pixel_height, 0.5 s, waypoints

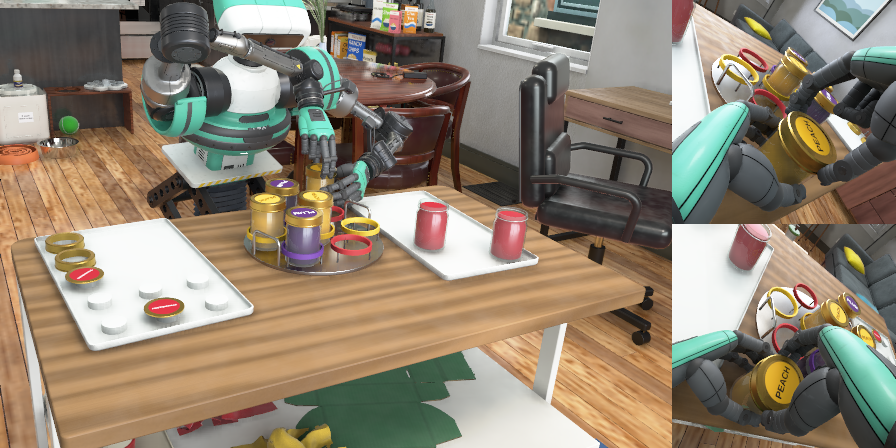R -5 481 1534, 0 100 -2, 30 -2 -95, 64, tips 14 7 124, 24 86 126, 7 87 125, -10 43 56, -22 41 51. L -5 526 1535, -92 25 -31, -32 0 95, 60, tips 14 -10 125, 21 -85 125, 4 -86 126, -13 -86 121, -27 -80 109. Base. Camera 580, 2 37 93, 100 -6 0

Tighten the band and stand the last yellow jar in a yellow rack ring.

R321167099500502500485t506526497i498488499m499488498r500500500l501499501 L320186054500498500510t501507500i500493500m500493500r500494500l500491499
